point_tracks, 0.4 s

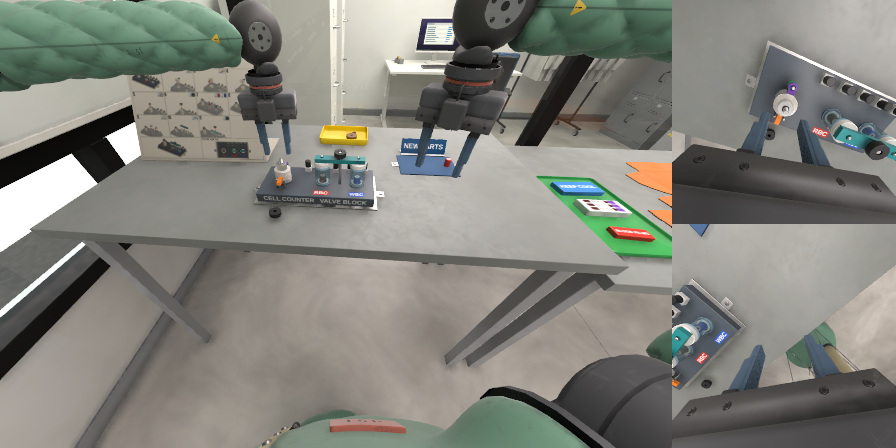R 188 -110 412, 0 72 69, 82 39 -41, 56. L -140 -181 537, 0 72 69, 100 -5 5, 39. Camera 1228, 0 -72 -69
0: (463.7, 89.1, 0.329)
1: (417.4, 157.6, 0.427)
2: (459.3, 169.4, 0.396)
10: (265.9, 91.0, 0.454)
11: (289.1, 147.1, 0.539)
12: (264.1, 147.9, 0.536)

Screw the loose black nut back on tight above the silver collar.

0: (463.5, 89.0, 0.328)
1: (417.3, 157.6, 0.427)
2: (459.2, 169.4, 0.396)
10: (262.5, 100.0, 0.438)
11: (285.7, 153.5, 0.533)
12: (261.8, 160.4, 0.509)
